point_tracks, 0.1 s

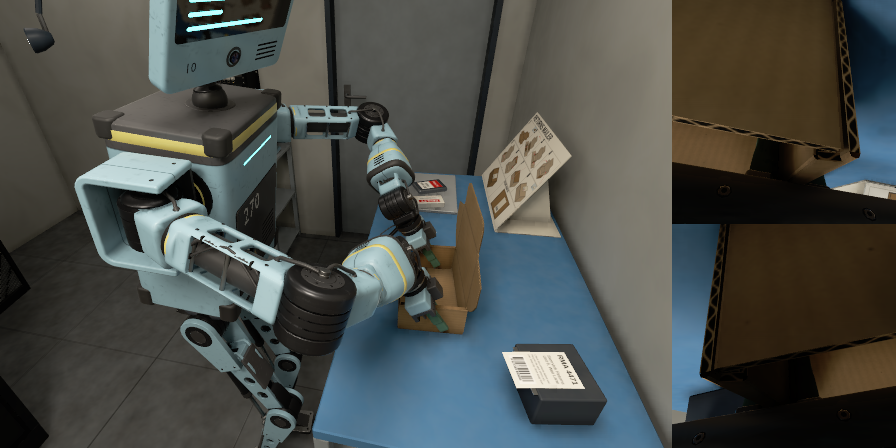R 237 221 840, 58 74 34, 18 -53 83, 10. L 273 101 1033, 57 74 36, 17 -53 83, 10. Base. Camera 672, -4 -85 -53
0: (413.5, 285.2, 0.799)
1: (441.0, 326.6, 0.828)
2: (440.2, 316.8, 0.853)
10: (412.1, 227.6, 0.990)
11: (433.6, 256.2, 1.045)
12: (434.2, 262.8, 1.021)
base: (0.000, 0.000, 0.000)

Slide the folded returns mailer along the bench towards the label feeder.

0: (413.6, 284.5, 0.803)
1: (441.4, 325.7, 0.831)
2: (440.8, 316.6, 0.855)
10: (412.4, 228.6, 0.997)
11: (434.2, 256.9, 1.050)
12: (434.7, 263.1, 1.027)
base: (0.002, 0.022, -0.024)
